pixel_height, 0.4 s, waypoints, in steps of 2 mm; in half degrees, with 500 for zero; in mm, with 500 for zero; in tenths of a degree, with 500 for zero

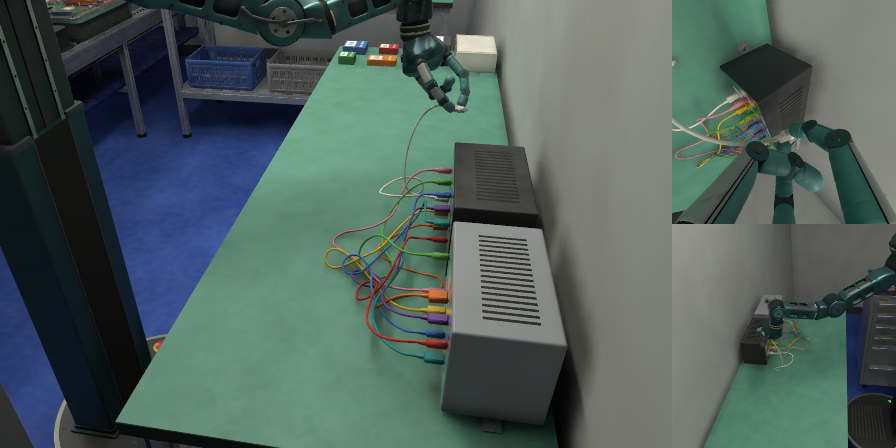R 221 416 1033, 45 64 -63, 33 -77 -54, 25, tips 0 29 107, 14 8 152, -14 8 153. Base. Camera 1488, -1 56 83, 100 1 0

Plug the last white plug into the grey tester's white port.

R456107535500501504486t500500498i493496497m507495496 B500500500
